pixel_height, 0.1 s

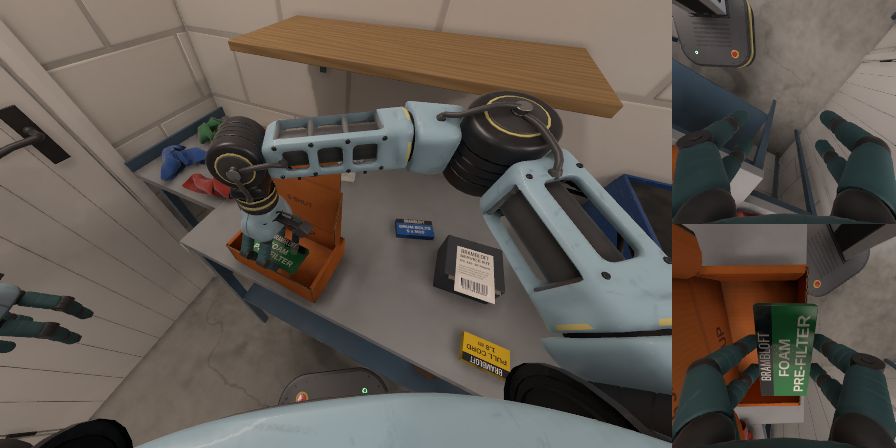R -116 388 240, 1 100 -1, -48 0 -88, 52, tips 19 -33 130, 19 35 131, -19 34 131, -19 -34 131. L -455 379 85, 0 100 0, -99 0 -13, 74, tips 19 45 131, 19 -45 131, -19 -44 131, -19 45 131. Base. Head -6 52. Camera 514, 0 79 61, 100 0 0

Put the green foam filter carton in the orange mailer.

R279234115501500501485t500509498i500485498m500484498r500514497 L044328136500500500499i500500500m500500500 B500500500 E500500
